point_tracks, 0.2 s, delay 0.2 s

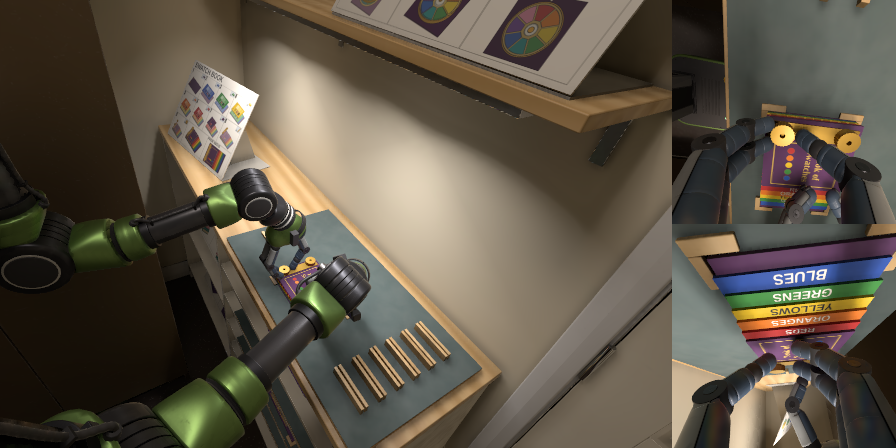R -32 129 798, -44 20 87, -84 25 -48, 15, tips 0 -16 145, 12 16 147, -12 16 147. L -118 102 824, -11 78 61, 82 -28 50, 21, tips 0 20 145, 12 -18 146, -12 -18 146. Camera 1527, 11 -79 -61
0: (345.9, 276.4, 0.693)
1: (327.5, 277.7, 0.806)
2: (314.0, 282.8, 0.789)
3: (0.000, -0.016, 0.145)
4: (0.012, 0.016, 0.147)
5: (-0.012, 0.016, 0.147)
10: (285.3, 226.6, 0.750)
11: (291.9, 263.8, 0.834)
12: (276.1, 269.8, 0.813)
13: (0.000, 0.020, 0.145)
14: (0.012, -0.018, 0.146)
15: (-0.012, -0.018, 0.146)

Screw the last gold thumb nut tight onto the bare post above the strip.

0: (345.3, 277.4, 0.695)
1: (327.3, 278.6, 0.809)
2: (313.4, 283.9, 0.791)
3: (0.000, -0.017, 0.145)
4: (0.012, 0.017, 0.148)
10: (285.2, 226.1, 0.751)
11: (291.4, 262.4, 0.837)
12: (276.1, 271.1, 0.810)
13: (0.000, 0.022, 0.145)
14: (0.012, -0.021, 0.146)
15: (-0.012, -0.021, 0.146)
